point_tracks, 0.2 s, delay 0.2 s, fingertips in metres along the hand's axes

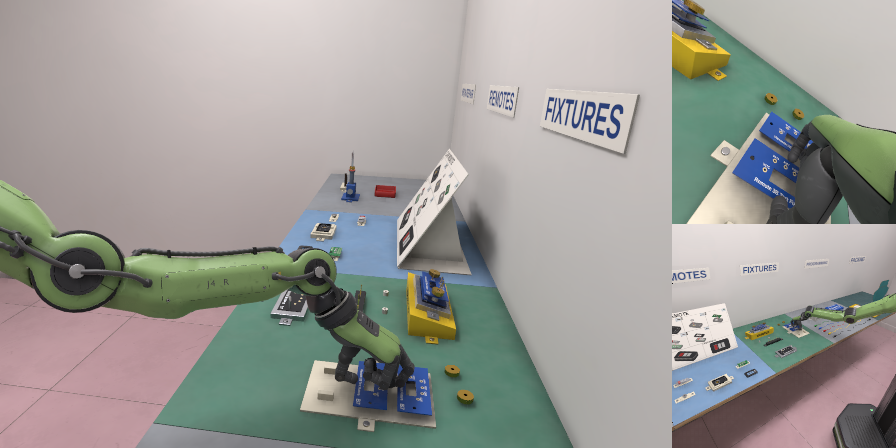R 57 258 704, -4 95 31, 99 8 -12, 28, tips 16 17 107, 17 76 107, 6 44 67, -10 40 59. Base. Camera 475, 4 -95 -31
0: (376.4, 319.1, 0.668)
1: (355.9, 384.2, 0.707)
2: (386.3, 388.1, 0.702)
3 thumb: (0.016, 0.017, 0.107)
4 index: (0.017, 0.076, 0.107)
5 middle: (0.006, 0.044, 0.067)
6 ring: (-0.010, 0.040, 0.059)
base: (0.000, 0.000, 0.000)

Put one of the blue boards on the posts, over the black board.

0: (376.6, 301.3, 0.651)
1: (359.8, 368.8, 0.691)
2: (381.0, 372.7, 0.685)
3 thumb: (0.017, 0.022, 0.106)
4 index: (0.017, 0.071, 0.106)
5 middle: (0.006, 0.044, 0.063)
6 ring: (-0.010, 0.041, 0.057)
